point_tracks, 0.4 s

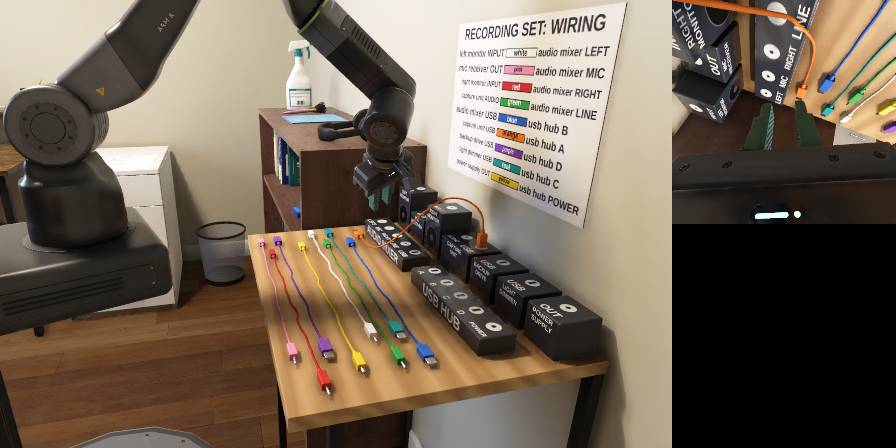R 92 -48 970, 1 58 81, -81 48 -33, 23. Base. Camera 1153, 0 -94 -34
0: (383.2, 160.1, 0.873)
1: (387.2, 195.2, 0.977)
2: (371.1, 204.7, 0.963)
base: (0.000, 0.000, 0.000)

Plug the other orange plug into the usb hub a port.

0: (369.4, 188.6, 0.908)
1: (370.8, 214.7, 1.019)
2: (351.8, 217.6, 1.012)
